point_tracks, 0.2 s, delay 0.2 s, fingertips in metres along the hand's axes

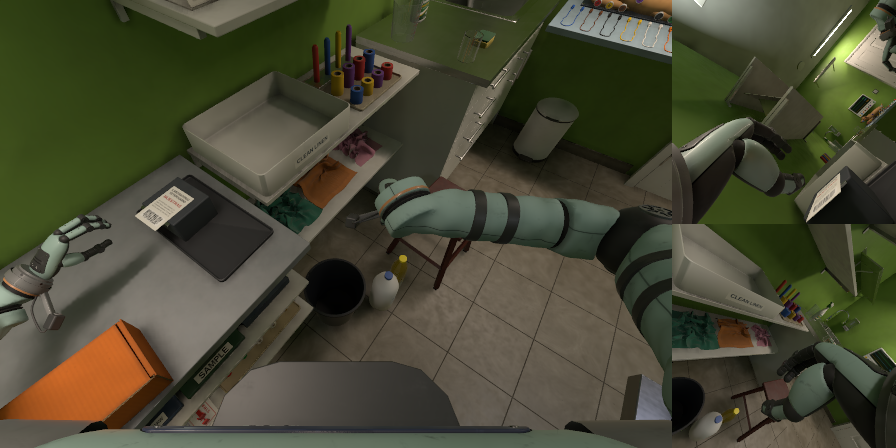R 99 -29 626, 1 46 89, 9 -89 45, 36, tips 13 15 105, 18 63 105, 3 64 105. L -458 21 593, 48 -34 81, -25 83 50, 30, tips 13 -18 104, 18 -61 105, 4 -61 105. Base. Head 0 54. Camera 1527, 0 -58 -82
0: (391.3, 174.7, 0.520)
1: (382.3, 221.1, 0.613)
2: (382.7, 197.8, 0.639)
3 thumb: (0.013, 0.015, 0.105)
4 index: (0.018, 0.063, 0.105)
5 middle: (0.003, 0.064, 0.105)
10: (22.9, 260.2, 0.496)
11: (104.9, 243.6, 0.605)
12: (101.5, 223.1, 0.580)
13 thumb: (0.013, -0.018, 0.104)
14 index: (0.018, -0.061, 0.105)
15 middle: (0.004, -0.061, 0.105)
base: (0.000, 0.000, 0.000)
head: (0.000, 0.949)

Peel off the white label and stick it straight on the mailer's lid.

0: (391.5, 174.5, 0.520)
1: (382.4, 220.9, 0.614)
2: (382.8, 197.7, 0.640)
5 middle: (0.004, 0.064, 0.105)
10: (56.3, 259.3, 0.562)
11: (124.6, 246.2, 0.672)
12: (123.3, 227.7, 0.649)
13 thumb: (0.013, -0.018, 0.105)
